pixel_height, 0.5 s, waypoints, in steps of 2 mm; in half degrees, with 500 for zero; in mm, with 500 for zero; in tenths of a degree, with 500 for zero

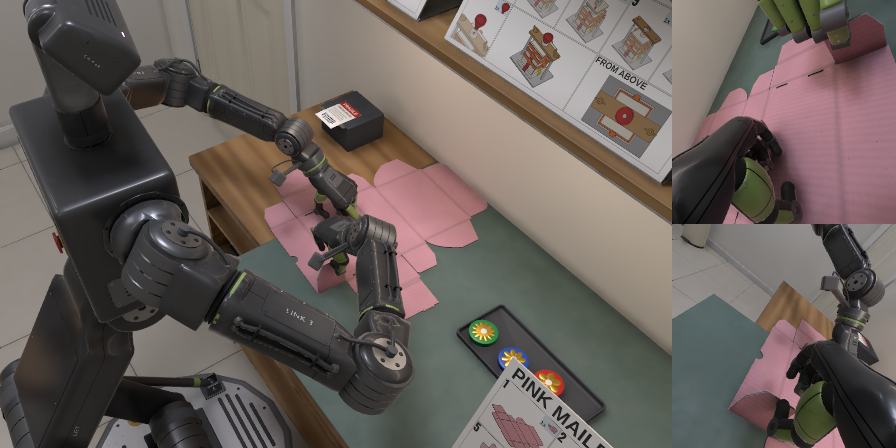R -23 1037 908, -6 99 13, -51 -14 85, 15, tips 17 28 103, 17 73 107, 6 44 74, -10 40 66, -21 39 60. L -8 1095 1068, 1 100 1, -88 1 47, 21, tips 16 -22 106, 17 -71 107, 6 -44 74, -10 -40 66, -21 -39 59. Base. Camera 1893, -1 72 70, 100 1 0

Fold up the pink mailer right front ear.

R315259403500500501504t500496503i500500500m500500500l500500500 L334226393500500502505t501501502i498491505m500500499l500500500 B500500500
